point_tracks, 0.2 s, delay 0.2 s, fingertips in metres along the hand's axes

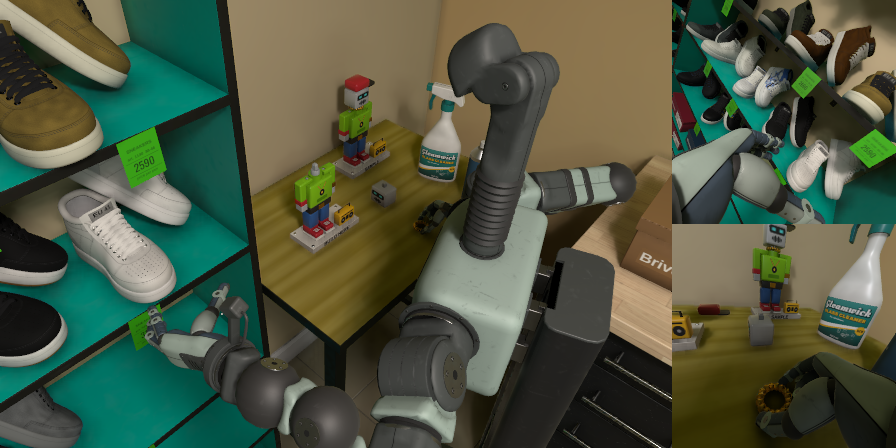R 237 0 1476, -65 58 50, -2 -66 75, 26, tips 13 12 105, 13 64 105, 5 37 56, -8 34 51. L -194 103 710, -16 -56 81, 94 -34 -5, 81, tips 13 10 103, 18 -89 104, 3 -89 105, -11 -90 102. Base. Camera 986, 1 -75 -66
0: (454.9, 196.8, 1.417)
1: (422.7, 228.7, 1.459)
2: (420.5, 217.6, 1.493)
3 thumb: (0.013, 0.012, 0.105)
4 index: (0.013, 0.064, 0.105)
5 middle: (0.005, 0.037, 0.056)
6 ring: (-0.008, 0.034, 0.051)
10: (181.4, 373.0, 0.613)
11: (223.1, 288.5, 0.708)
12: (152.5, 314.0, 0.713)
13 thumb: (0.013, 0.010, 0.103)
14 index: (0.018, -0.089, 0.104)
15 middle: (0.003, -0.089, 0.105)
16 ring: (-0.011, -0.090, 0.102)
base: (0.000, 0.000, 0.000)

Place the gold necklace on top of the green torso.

0: (455.3, 191.3, 1.405)
1: (422.6, 221.8, 1.453)
2: (421.0, 214.4, 1.477)
3 thumb: (0.013, 0.020, 0.104)
4 index: (0.013, 0.054, 0.104)
5 middle: (0.005, 0.037, 0.054)
6 ring: (-0.008, 0.035, 0.048)
10: (181.5, 372.7, 0.613)
11: (223.2, 288.2, 0.708)
12: (152.6, 313.7, 0.713)
